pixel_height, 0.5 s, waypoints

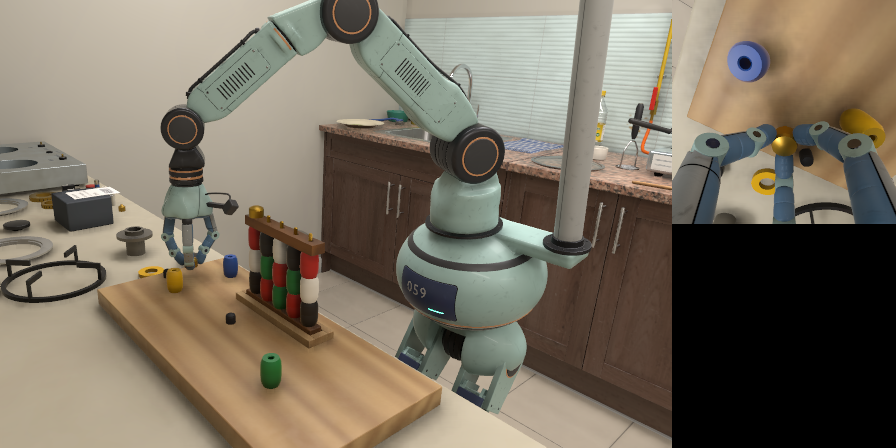R -263 388 932, 0 100 0, -75 0 -66, 19, tips 0 -17 146, 15 9 146, -16 9 146. Base. Camera 450, 1 31 95, 100 -4 0

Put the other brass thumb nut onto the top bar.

R196208169500500500485t500510495i488493494m512492493 B500500500
